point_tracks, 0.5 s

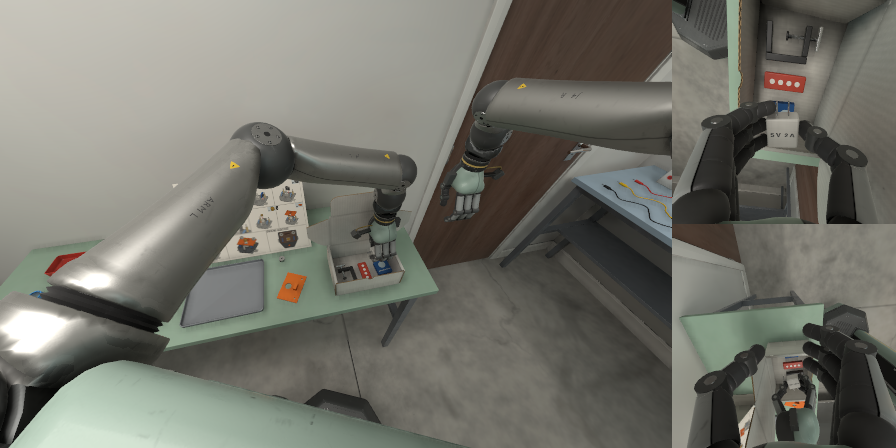R 334 -45 658, 0 67 74, 19 73 -66, 44, tips 0 -32 145, 23 30 147, 0 30 147, -23 30 147. L 131 84 722, 0 68 73, -31 -70 65, 31, tips 0 24 144, 23 -18 145, 0 -25 147, -23 -24 146. Base. Camera 720, 0 -67 -74
0: (466.6, 173.7, 0.569)
1: (443.2, 200.6, 0.679)
2: (454.6, 215.5, 0.637)
3: (0.000, -0.032, 0.145)
4: (0.023, 0.030, 0.147)
5: (0.000, 0.030, 0.147)
6: (-0.023, 0.030, 0.147)
10: (381.4, 223.9, 0.634)
11: (372.3, 243.2, 0.738)
12: (379.1, 255.4, 0.705)
13: (0.000, 0.024, 0.144)
14: (0.023, -0.018, 0.145)
15: (0.000, -0.025, 0.147)
16: (-0.023, -0.024, 0.146)
base: (0.000, 0.000, 0.000)

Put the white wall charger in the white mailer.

0: (466.7, 173.7, 0.569)
1: (443.2, 200.6, 0.679)
2: (454.7, 215.6, 0.636)
10: (392.6, 221.1, 0.642)
11: (383.8, 241.8, 0.743)
12: (387.8, 250.6, 0.719)
13: (0.000, 0.013, 0.141)
14: (0.023, -0.017, 0.145)
15: (0.000, -0.015, 0.144)
16: (-0.023, -0.017, 0.144)
